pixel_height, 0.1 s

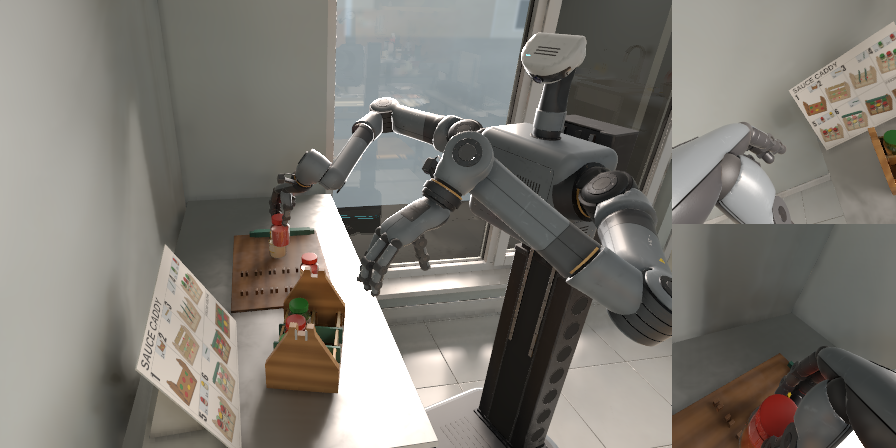R -155 590 1215, -18 98 -10, -52 0 85, 40, tips 16 14 124, 26 71 125, 6 70 125, -13 42 57. L 112 413 648, 0 100 0, 90 0 43, 96, tips 17 13 122, 29 -106 123, 6 -107 125, -18 -107 121. Camera 811, 1 45 89, 100 -2 0

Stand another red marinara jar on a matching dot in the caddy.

R272224222500495500485t503525495i499487496m500487495r500499500 L396270398500500500500
